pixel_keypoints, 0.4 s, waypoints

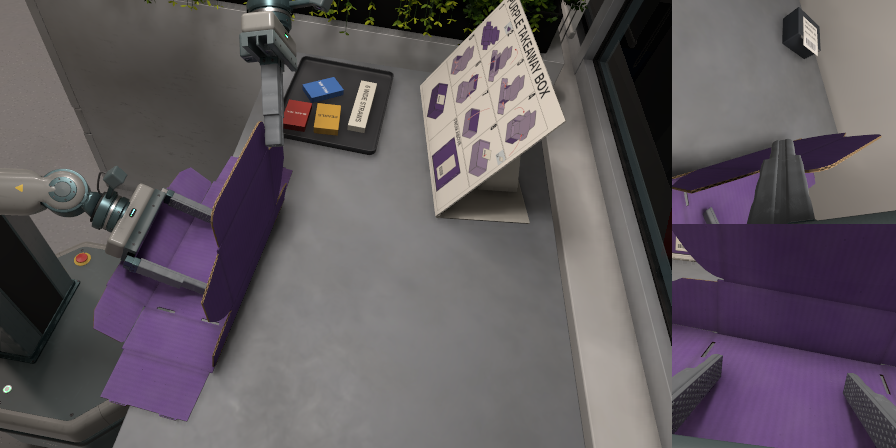R -216 54 885, 87 40 28, -16 77 -61, 128. L -93 -129 750, 3 100 0, -18 0 -98, 0. Base. Camera 1565, 7 -61 -79

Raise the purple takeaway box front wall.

R313508504390501506364601506 L379248519370361519376366525 B500500500
